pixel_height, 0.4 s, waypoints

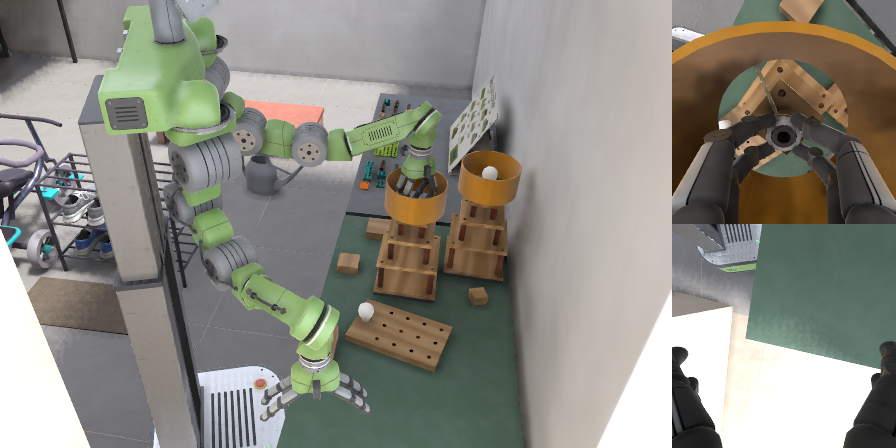R -31 1009 736, 0 100 0, 100 0 9, 126, tips 19 -101 127, 18 102 129, -18 102 129, -18 -102 129. L 235 928 1381, 0 100 0, 90 0 43, 15, tips 20 14 145, 18 -17 145, -18 -18 146, -18 18 145. Base. Camera 1228, 1 59 81, 100 -1 0

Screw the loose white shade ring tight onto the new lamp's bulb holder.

R315409219t500500500i500500500m500500500r500500500 L414200298500599500486t498477489i501533482m501534482r501466482 B500500500
